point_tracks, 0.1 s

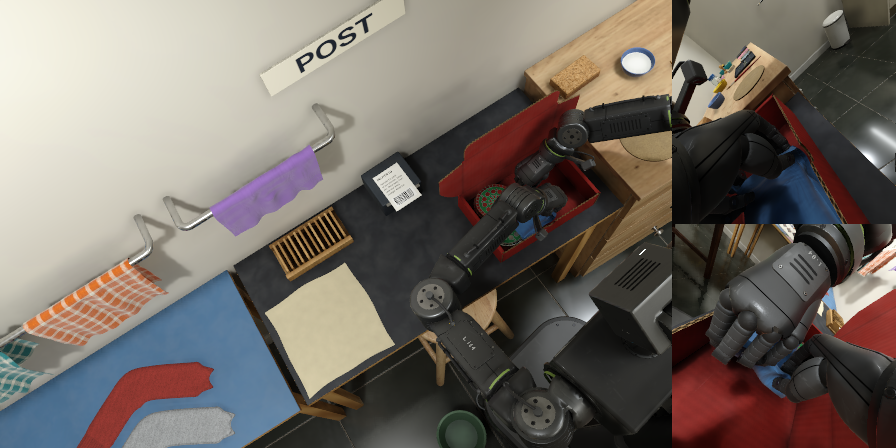R 486 -91 1501, 17 35 92, -85 52 -4, 0, tips 14 36 103, 14 49 106, 3 45 104, -11 41 102, -23 43 92. L 524 -29 1470, 21 34 92, -84 54 -1, 0, tips 14 -36 102, 16 -50 105, 4 -47 105, -11 -44 103, -23 -45 92. Base. Camera 1502, -19 -34 -92
0: (536.1, 165.4, 1.391)
1: (533.1, 184.5, 1.502)
2: (526.4, 188.7, 1.501)
3: (0.014, 0.036, 0.103)
4: (0.014, 0.049, 0.106)
5: (0.003, 0.045, 0.104)
6: (-0.011, 0.041, 0.102)
7: (-0.023, 0.043, 0.092)
10: (555.7, 192.1, 1.360)
11: (545.9, 213.1, 1.470)
12: (552.8, 208.7, 1.470)
13: (0.014, -0.036, 0.102)
14: (0.016, -0.050, 0.105)
15: (0.004, -0.047, 0.105)
16: (-0.011, -0.044, 0.103)
17: (-0.023, -0.045, 0.092)
base: (0.000, 0.000, 0.000)

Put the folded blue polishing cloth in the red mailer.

0: (543.5, 162.5, 1.401)
1: (540.2, 181.6, 1.512)
2: (533.5, 185.7, 1.511)
3: (0.016, 0.057, 0.092)
4: (0.016, 0.032, 0.100)
5: (0.004, 0.040, 0.102)
10: (563.3, 189.0, 1.370)
11: (553.0, 209.9, 1.481)
12: (559.8, 205.5, 1.481)
13: (0.016, -0.056, 0.092)
14: (0.016, -0.036, 0.100)
15: (0.004, -0.042, 0.101)
16: (-0.011, -0.043, 0.102)
